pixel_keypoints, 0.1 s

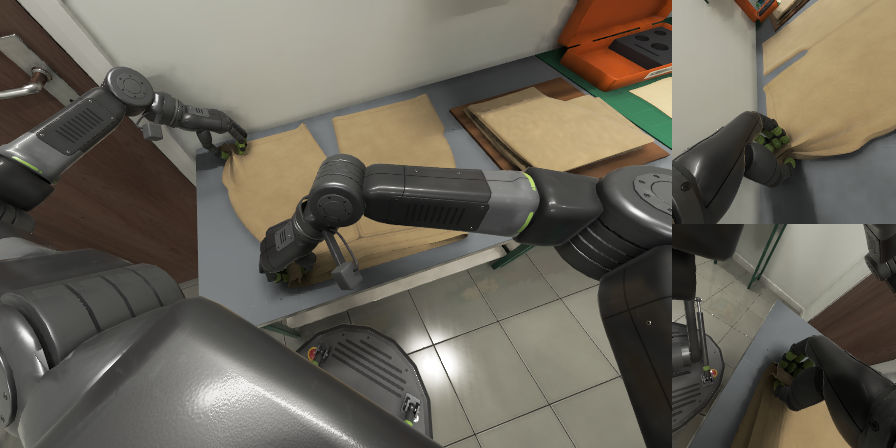R -76 90 460, 8 48 87, -97 25 -4, 21, tips 16 35 121, 21 69 125, 4 73 124, -13 71 122, -28 72 109. L -275 -186 632, 9 48 87, -89 42 -14, 25, tips 16 -32 122, 21 -71 124, 4 -73 124, -12 -72 122, -27 -74 109. Base. Head 29 52. Camera 452, -8 -48 -87

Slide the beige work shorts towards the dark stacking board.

R444532509475564507448574506t499487503i500503501m500500501r500502500l500502500 L371335506390398506402391503t501495499i500507499m500503500r500505500l500505500 B500500500
